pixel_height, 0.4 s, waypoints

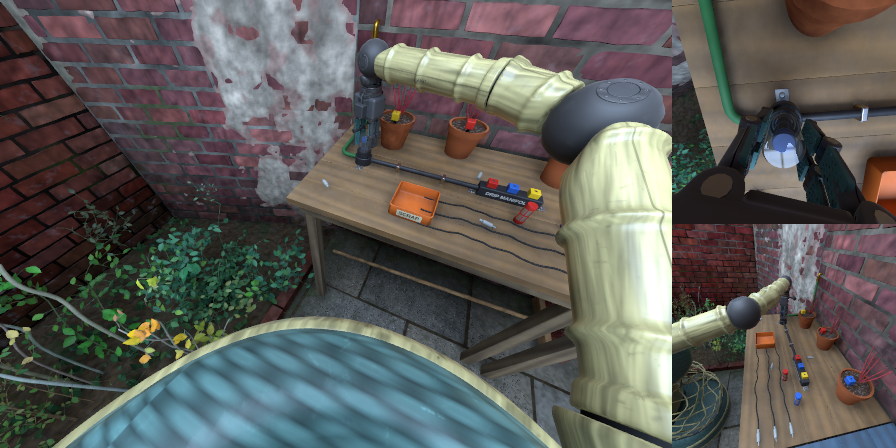R 101 394 717, 0 100 0, 68 0 -73, 41. Camera 477, 0 76 65, 100 0 0

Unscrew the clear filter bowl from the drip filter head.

R364140085500410500490
